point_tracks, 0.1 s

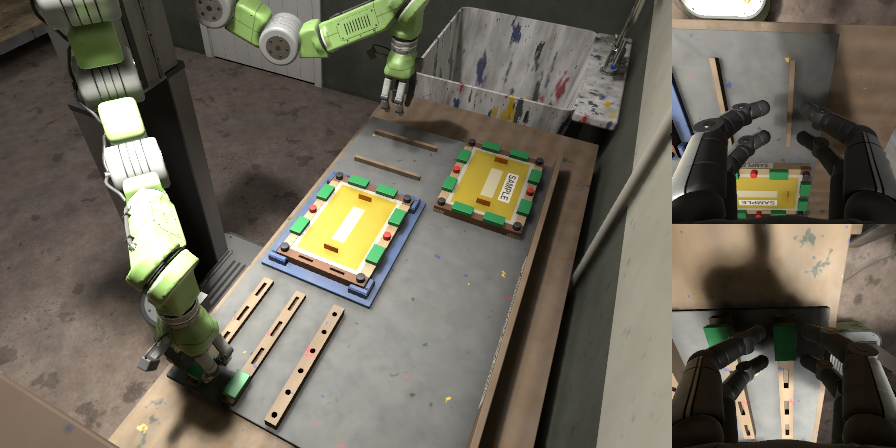R -234 236 833, -1 69 72, -89 -33 31, 36, tips 18 -26 146, 18 26 147, -18 26 147, -18 -26 147. L 158 -306 1237, 0 69 73, 45 -65 61, 30, tips 18 23 146, 18 -23 146, -18 -23 147, -18 23 147. Base. Camera 813, 0 -69 -72
0: (183.9, 322.3, 0.747)
1: (212.5, 367.2, 0.825)
2: (186.3, 353.6, 0.842)
3: (0.018, -0.026, 0.146)
4: (0.018, 0.026, 0.147)
5: (-0.018, 0.026, 0.147)
6: (-0.018, -0.026, 0.147)
10: (401.4, 59.5, 1.150)
11: (400.3, 98.5, 1.253)
12: (393.0, 108.2, 1.222)
13: (0.018, 0.023, 0.146)
14: (0.018, -0.023, 0.146)
15: (-0.018, -0.023, 0.147)
16: (-0.018, 0.023, 0.147)
base: (0.000, 0.000, 0.000)

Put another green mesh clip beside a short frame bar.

0: (184.3, 325.3, 0.753)
1: (210.5, 368.4, 0.833)
2: (188.7, 357.0, 0.847)
3: (0.018, -0.022, 0.146)
4: (0.018, 0.022, 0.147)
5: (-0.018, 0.022, 0.147)
6: (-0.018, -0.022, 0.147)
13: (0.018, 0.024, 0.147)
15: (-0.018, -0.022, 0.147)
16: (-0.018, 0.022, 0.147)
